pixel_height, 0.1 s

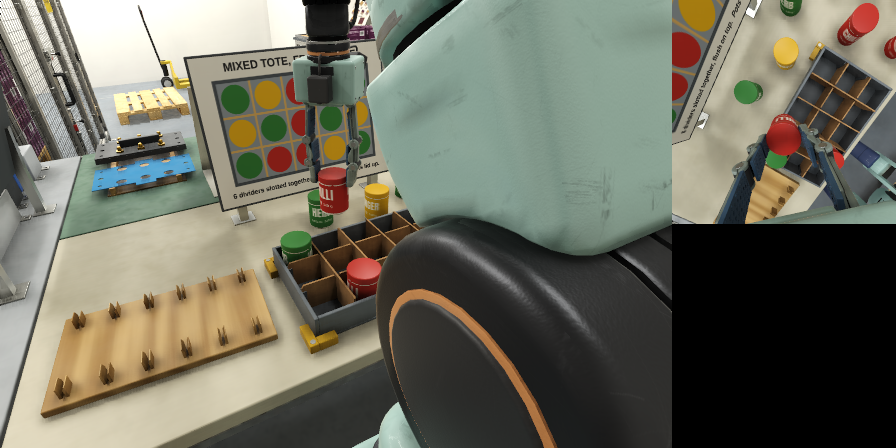R -14 263 594, 0 100 1, 95 1 -33, 52. Base. Camera 436, -2 53 85, 100 4 0

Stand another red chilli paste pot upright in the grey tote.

R353175167500500500492 B500500500
